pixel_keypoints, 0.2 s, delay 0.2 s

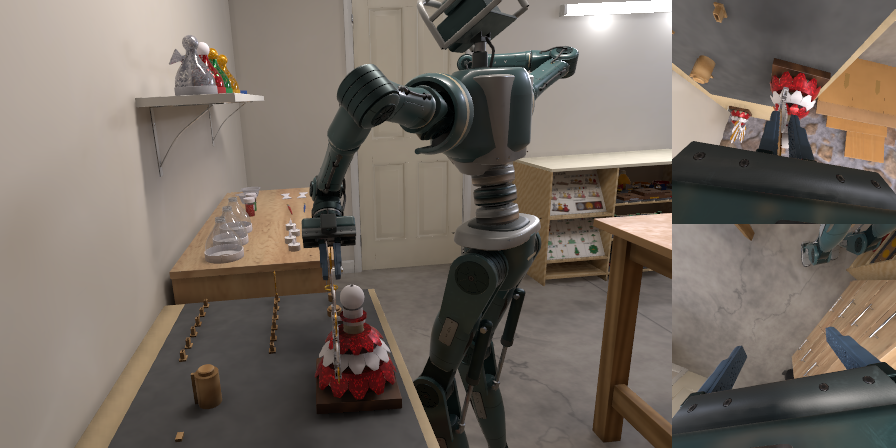R 459 -350 1657, 5 96 26, -64 23 -73, 110. L -9 97 927, 7 83 -55, 100 -6 3, 13. Base. Camera 1306, -5 -96 -26

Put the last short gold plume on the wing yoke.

L490486511503558512483560512 B500500500
